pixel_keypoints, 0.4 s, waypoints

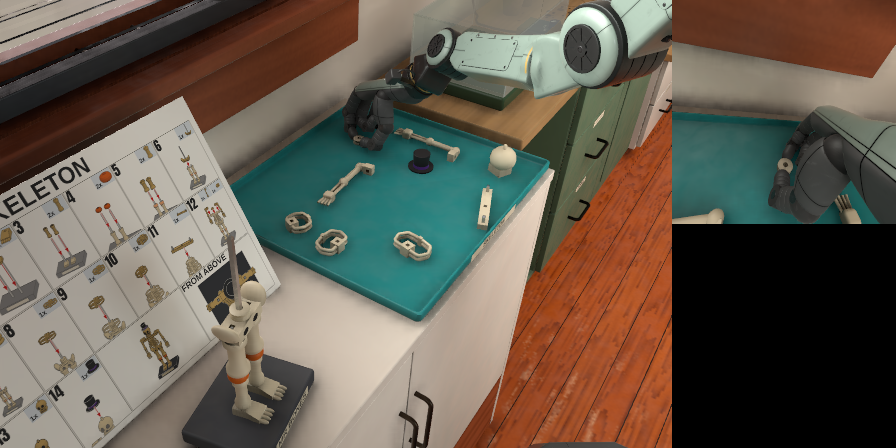R 43 -154 1291, -32 84 44, -50 -54 67, 7, tips 22 36 129, 24 73 132, 8 53 89, -14 49 79. Camera 694, 0 -78 -63

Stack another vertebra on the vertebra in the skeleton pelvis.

R543287497524379499519372496t501505497i501496497m500500494r500500496
